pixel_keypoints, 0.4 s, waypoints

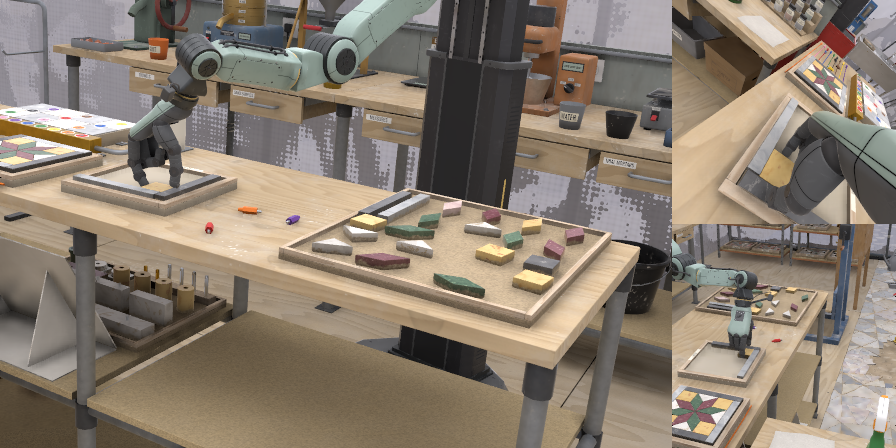R -353 -88 1773, 11 97 22, -89 0 45, 34, tips 20 19 148, 20 93 150, 8 52 89, -13 49 79. Base. Camera 535, 8 -95 -31

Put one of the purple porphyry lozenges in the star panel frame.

R314323496333413496313414495t500500500i500500500m500500501r500500500 B500500500
